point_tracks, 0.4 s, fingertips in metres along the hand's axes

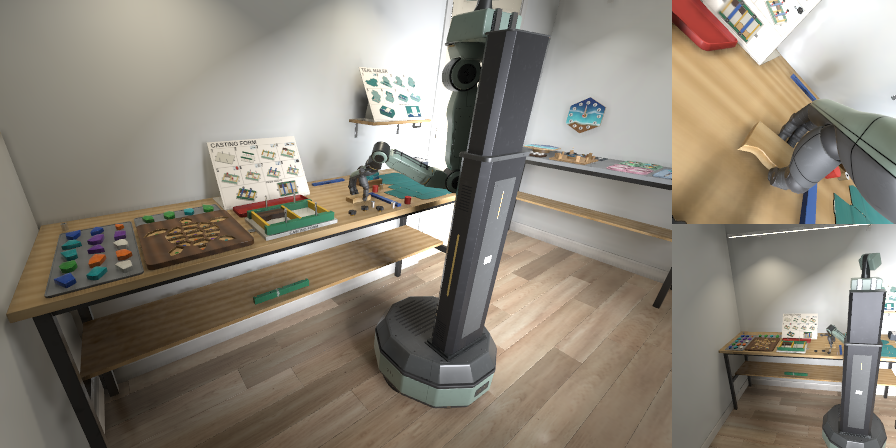R 113 -135 1503, 7 86 50, -59 -36 72, 45, tips 20 24 148, 31 87 150, 8 88 150, -14 48 77. Base. Camera 488, 1 -92 -39
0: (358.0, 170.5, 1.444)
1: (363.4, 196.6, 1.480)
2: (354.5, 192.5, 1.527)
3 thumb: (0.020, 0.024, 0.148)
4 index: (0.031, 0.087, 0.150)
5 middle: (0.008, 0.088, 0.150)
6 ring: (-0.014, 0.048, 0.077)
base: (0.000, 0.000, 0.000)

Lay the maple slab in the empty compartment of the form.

0: (355.6, 168.0, 1.421)
1: (360.2, 193.7, 1.468)
2: (352.0, 191.0, 1.497)
3 thumb: (0.023, 0.054, 0.141)
4 index: (0.029, 0.071, 0.146)
5 middle: (0.007, 0.072, 0.145)
6 ring: (-0.014, 0.049, 0.072)
